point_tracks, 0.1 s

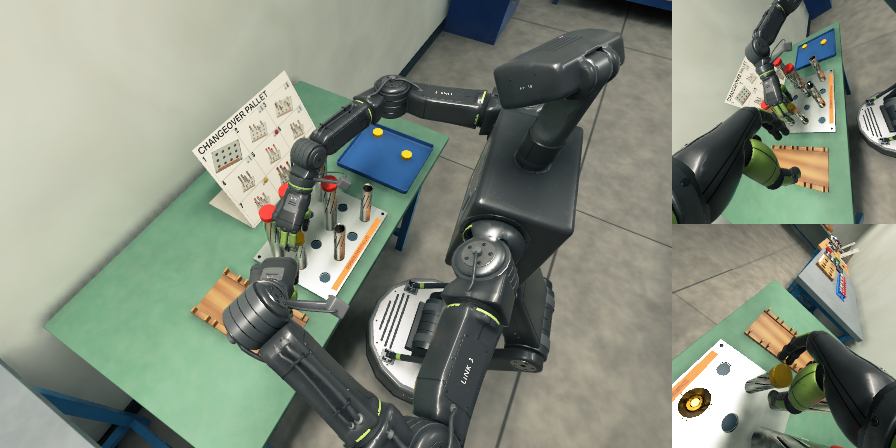R -96 34 950, 0 56 83, -45 74 -50, 49, tips 15 14 124, 23 78 125, 6 78 125, -10 41 59, -22 40 54. L -86 134 682, 0 55 84, 2 83 -55, 52, tips 15 -14 124, 24 -80 125, 6 -80 125, -10 -40 66, -22 -39 59. Base. Camera 977, 0 -56 -83
0: (293.2, 208.7, 0.850)
1: (304.3, 226.1, 0.967)
2: (291.0, 246.6, 0.932)
3: (0.015, 0.014, 0.124)
4: (0.023, 0.078, 0.125)
5: (0.006, 0.078, 0.125)
6: (-0.010, 0.041, 0.059)
7: (-0.022, 0.040, 0.054)
10: (280.3, 265.9, 0.582)
11: (287.4, 314.2, 0.662)
12: (289.3, 277.6, 0.701)
13: (0.015, -0.014, 0.124)
14: (0.024, -0.080, 0.125)
15: (0.006, -0.080, 0.125)
16: (-0.010, -0.040, 0.066)
17: (-0.022, -0.039, 0.059)
base: (0.000, 0.000, 0.000)

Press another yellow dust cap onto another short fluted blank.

0: (292.5, 206.4, 0.843)
1: (304.3, 223.4, 0.961)
2: (289.8, 245.5, 0.924)
3: (0.015, 0.012, 0.124)
4: (0.023, 0.082, 0.125)
5: (0.006, 0.082, 0.125)
6: (-0.010, 0.041, 0.063)
7: (-0.021, 0.040, 0.056)
10: (280.0, 266.0, 0.582)
11: (287.2, 314.3, 0.662)
12: (289.1, 277.5, 0.702)
13: (0.015, -0.013, 0.124)
14: (0.023, -0.080, 0.125)
15: (0.007, -0.081, 0.126)
17: (-0.021, -0.039, 0.059)
